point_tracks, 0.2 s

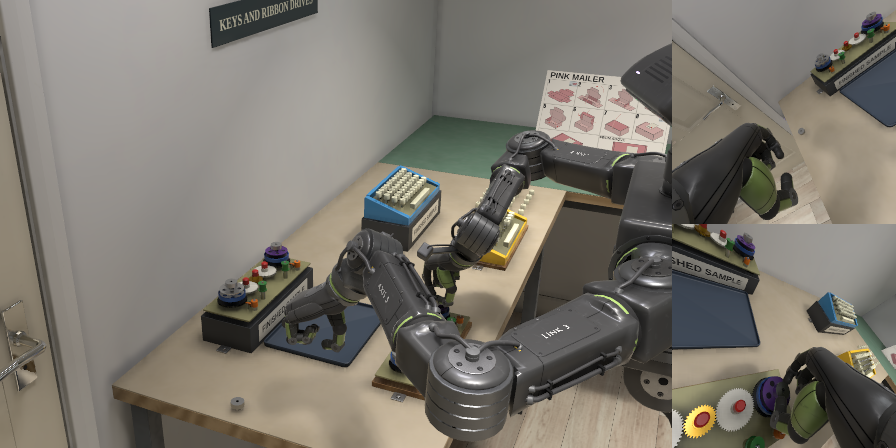R 212 159 1582, 0 91 41, -38 -38 84, 10, tips 18 29 107, 18 63 109, 7 45 63, -10 43 56, -22 41 51. L -34 200 1223, 0 91 42, 92 16 -36, 11, tips 17 -28 106, 18 -66 108, 6 -43 74, -10 -40 66, -21 -39 59. Base. Camera 1687, 0 -91 -41
0: (440.1, 247.9, 1.533)
1: (440.5, 303.2, 1.570)
2: (433.5, 296.5, 1.595)
3: (0.018, 0.029, 0.107)
4: (0.018, 0.063, 0.109)
5: (0.007, 0.045, 0.063)
6: (-0.010, 0.043, 0.056)
7: (-0.022, 0.041, 0.051)
10: (312.7, 282.2, 1.173)
11: (322.7, 349.9, 1.218)
12: (304.9, 345.6, 1.229)
13: (0.017, -0.028, 0.106)
14: (0.018, -0.066, 0.108)
15: (0.006, -0.043, 0.074)
16: (-0.010, -0.040, 0.066)
17: (-0.021, -0.039, 0.059)
base: (0.000, 0.000, 0.000)

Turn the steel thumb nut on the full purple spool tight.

0: (439.8, 248.6, 1.533)
1: (441.4, 304.5, 1.567)
2: (432.2, 296.5, 1.597)
3: (0.018, 0.023, 0.108)
4: (0.018, 0.069, 0.109)
7: (-0.021, 0.041, 0.051)
10: (312.6, 282.2, 1.173)
11: (322.7, 350.0, 1.218)
12: (304.8, 345.7, 1.229)
13: (0.017, -0.027, 0.107)
15: (0.006, -0.044, 0.074)
